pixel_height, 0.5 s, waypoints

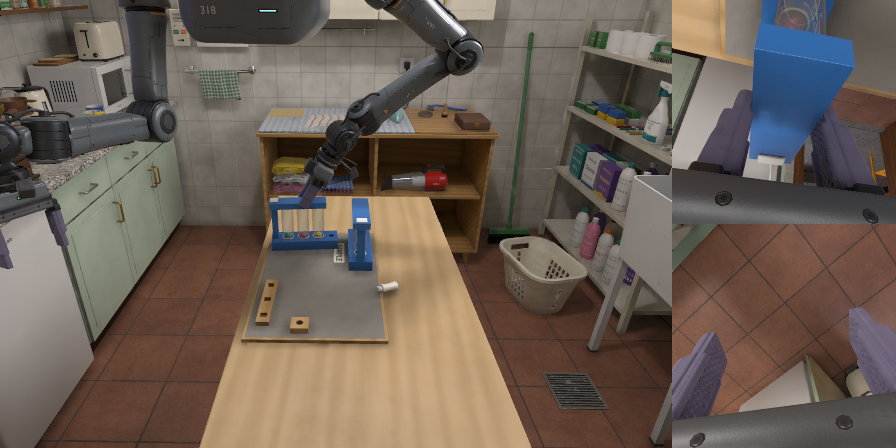R -569 444 768, 11 99 -11, -51 -4 -86, 94. L -87 533 1211, -50 87 -4, 7 -1 -100, 45. Base. Camera 687, 0 45 89, 100 0 0

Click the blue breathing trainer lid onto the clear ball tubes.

R033249244 L303197157500473500490 B500500500
